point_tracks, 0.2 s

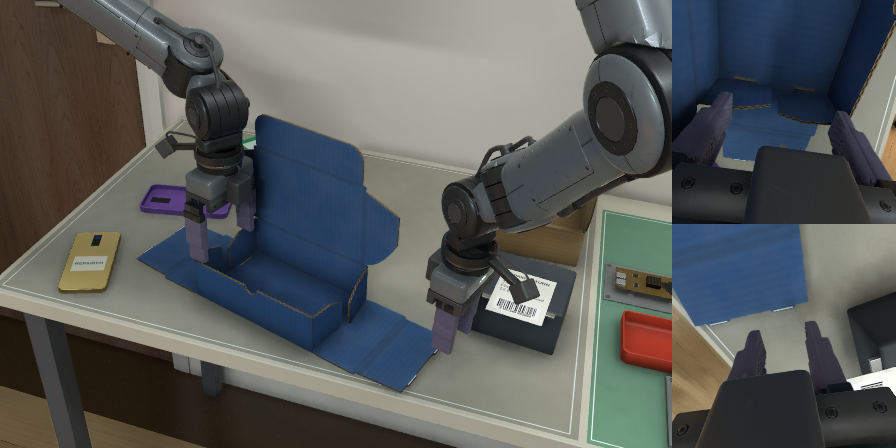R 157 146 1020, -6 81 58, 60 -44 67, 40. L -170 19 1140, -4 83 55, -56 44 -70, 94. Base. Camera 1540, 3 -82 -57
0: (465.5, 261.7, 0.950)
1: (440.0, 343.3, 1.000)
2: (462.0, 319.4, 1.040)
10: (218.7, 165.8, 1.073)
11: (195.8, 253.1, 1.099)
12: (246.3, 219.0, 1.180)
base: (0.000, 0.000, 0.000)

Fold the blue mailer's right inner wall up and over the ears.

0: (462.4, 276.3, 0.964)
1: (441.6, 358.4, 1.010)
2: (463.2, 334.3, 1.051)
10: (218.3, 171.3, 1.076)
11: (196.5, 258.3, 1.103)
12: (246.4, 223.2, 1.183)
